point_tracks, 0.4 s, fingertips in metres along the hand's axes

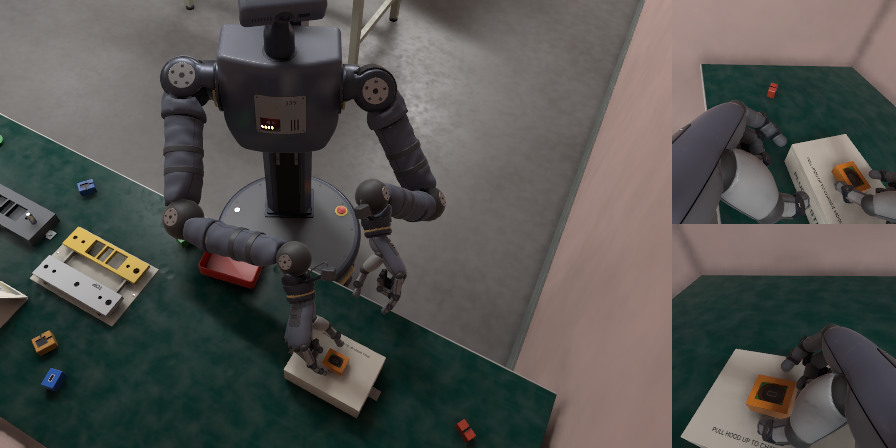R -12 279 1141, 58 68 44, -47 73 -50, 36, tips 15 10 125, 16 80 125, 6 43 74, -10 40 66, -21 39 59. L 76 161 1151, -44 88 17, -85 -47 25, 35, tips 15 -12 124, 16 -81 125, 6 -43 75, -10 -40 67, -21 -39 59. Camera 1198, 5 -54 -84
0: (294.0, 321.5, 1.087)
1: (335.4, 344.5, 1.155)
2: (322.8, 367.1, 1.127)
3 thumb: (0.015, 0.010, 0.125)
4 index: (0.016, 0.080, 0.125)
5 middle: (0.006, 0.043, 0.074)
6 ring: (-0.010, 0.040, 0.066)
7 little: (-0.021, 0.039, 0.059)
10: (396.7, 249.5, 1.130)
11: (359.8, 292.4, 1.158)
12: (382.2, 305.4, 1.144)
13 thumb: (0.015, -0.012, 0.124)
14 index: (0.016, -0.081, 0.125)
15 middle: (0.006, -0.043, 0.075)
16 ring: (-0.010, -0.040, 0.067)
17 little: (-0.021, -0.039, 0.059)

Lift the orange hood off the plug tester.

0: (297.8, 325.8, 1.096)
1: (337.8, 350.1, 1.161)
2: (327.1, 369.3, 1.137)
3 thumb: (0.015, 0.016, 0.125)
4 index: (0.016, 0.073, 0.125)
10: (396.7, 249.6, 1.131)
11: (359.8, 292.5, 1.158)
12: (382.3, 305.6, 1.144)
14 index: (0.016, -0.082, 0.125)
16 ring: (-0.011, -0.040, 0.066)
